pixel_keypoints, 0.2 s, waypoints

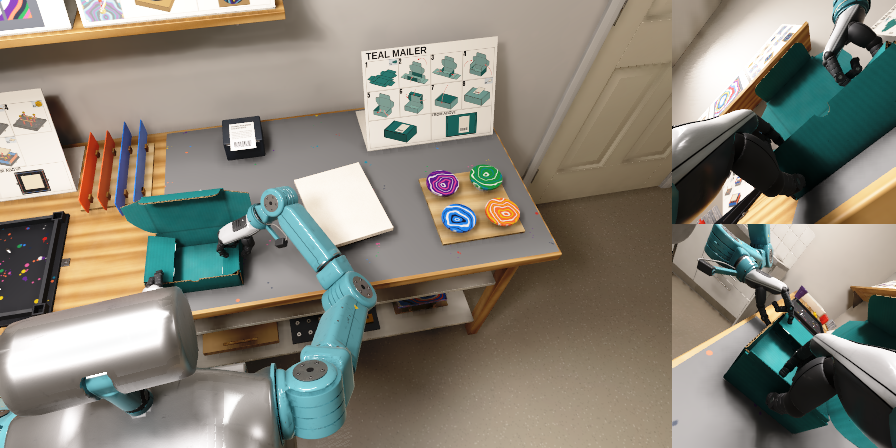R -262 77 1211, -16 59 79, -98 3 -22, 16, tips 15 25 124, 16 69 125, 7 43 73. L -431 155 1165, -16 -27 95, 13 95 29, 29, tips 16 -17 124, 15 -79 126, 6 -44 72. Base. Camera 1887, 0 -58 -82

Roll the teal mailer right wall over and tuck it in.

R401501501404541499396542501t501506499i500494499m500500499 L319624506330604504327585509t500500500i502527494m500500500 B500500500
